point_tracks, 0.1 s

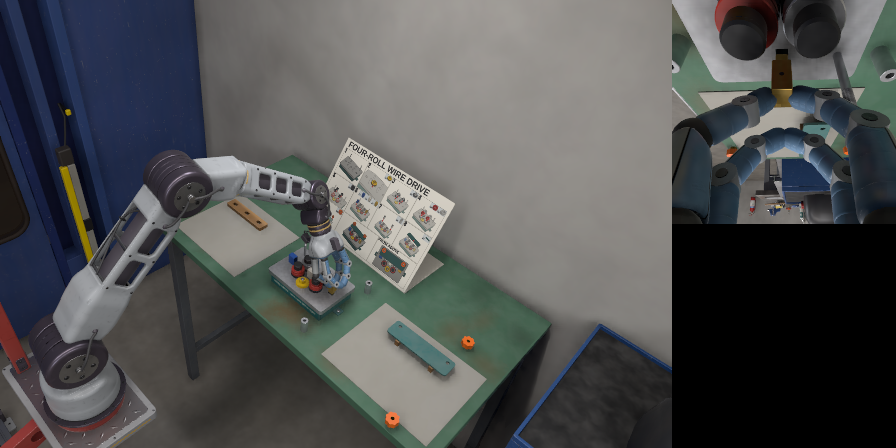R 2 155 1438, 27 90 33, 70 -42 58, 8, tips 18 -13 145, 18 11 146, -18 5 145, -18 -4 145. Base. Camera 1156, 9 -75 -65
0: (323.3, 240.8, 1.398)
1: (332.3, 283.4, 1.430)
2: (339.6, 278.3, 1.446)
3: (0.018, -0.013, 0.145)
4: (0.018, 0.011, 0.146)
5: (-0.018, 0.005, 0.145)
6: (-0.018, -0.004, 0.145)
base: (0.000, 0.000, 0.000)

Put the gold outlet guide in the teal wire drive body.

0: (323.2, 240.6, 1.398)
1: (333.3, 282.4, 1.432)
2: (338.5, 278.8, 1.443)
3: (0.018, 0.017, 0.129)
4: (0.018, -0.029, 0.118)
5: (-0.018, -0.033, 0.115)
6: (-0.018, 0.033, 0.115)
